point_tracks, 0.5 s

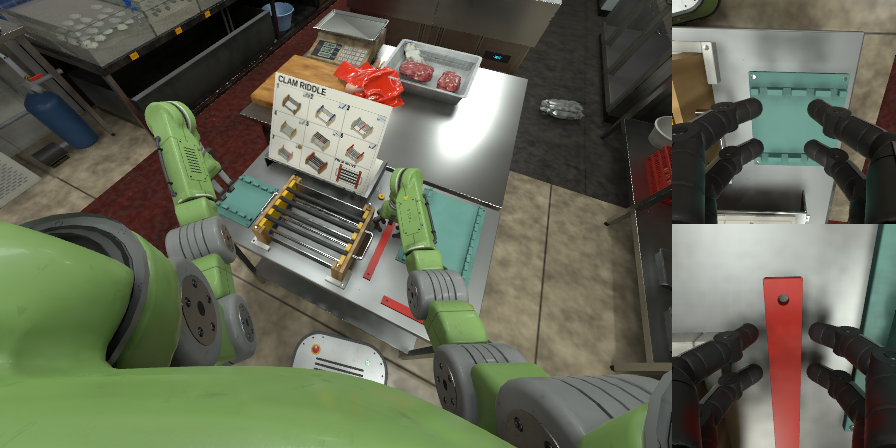R 192 15 885, 0 50 86, 89 39 -23, 37, tips 19 -27 146, 18 27 146, -18 27 147, -18 -26 146. L -368 -104 768, 0 50 87, -89 -39 23, 34, tips 18 25 147, 18 -25 147, -18 -24 146, -18 25 147. Base. Head 13 60. Camera 781, 0 -50 -87
0: (395.3, 208.7, 0.781)
1: (380.8, 224.0, 0.891)
2: (395.7, 230.3, 0.878)
3: (0.019, -0.027, 0.146)
4: (0.018, 0.027, 0.146)
5: (-0.018, 0.027, 0.147)
6: (-0.018, -0.026, 0.146)
10: (198.9, 162.2, 0.664)
11: (210.8, 186.6, 0.774)
12: (224.2, 192.7, 0.762)
13: (0.018, 0.025, 0.147)
14: (0.018, -0.025, 0.147)
15: (-0.018, -0.024, 0.146)
16: (-0.018, 0.025, 0.147)
base: (0.000, 0.000, 0.000)
head: (0.228, 1.045)

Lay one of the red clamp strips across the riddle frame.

0: (395.0, 208.9, 0.782)
1: (381.7, 224.6, 0.891)
2: (394.3, 229.9, 0.880)
3: (0.019, -0.022, 0.146)
4: (0.018, 0.023, 0.146)
5: (-0.018, 0.021, 0.147)
6: (-0.018, -0.020, 0.146)
10: (198.8, 162.2, 0.664)
11: (210.7, 186.6, 0.775)
12: (224.2, 192.8, 0.762)
15: (-0.018, -0.025, 0.147)
head: (0.226, 1.042)
